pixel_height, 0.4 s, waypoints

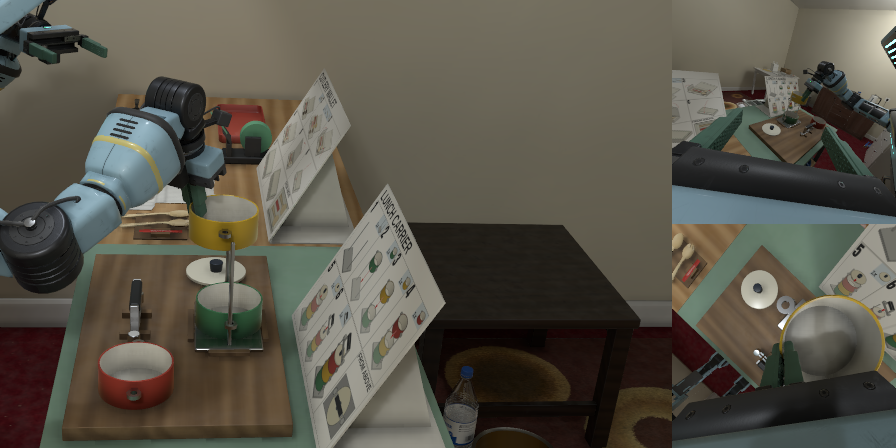R -179 651 1489, 13 95 29, 90 1 -44, 4. L -480 532 1944, 75 7 -66, -66 -5 -75, 110. Base. Camera 883, 3 41 91, 100 -8 0

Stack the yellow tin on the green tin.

R204217214500500499496 L076053351 B500500500
